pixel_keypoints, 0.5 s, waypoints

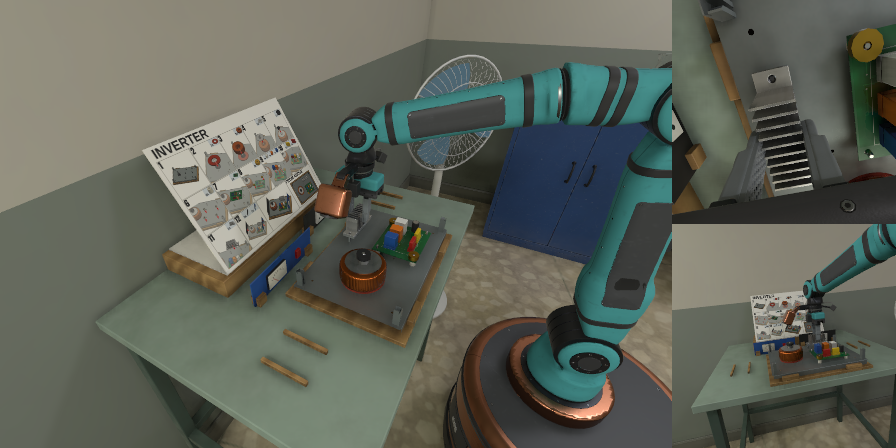R 57 -24 861, 1 81 58, 88 27 -40, 31. Base. Camera 1385, -1 -82 -58

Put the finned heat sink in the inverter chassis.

R522430510514489506527495513 B500500500
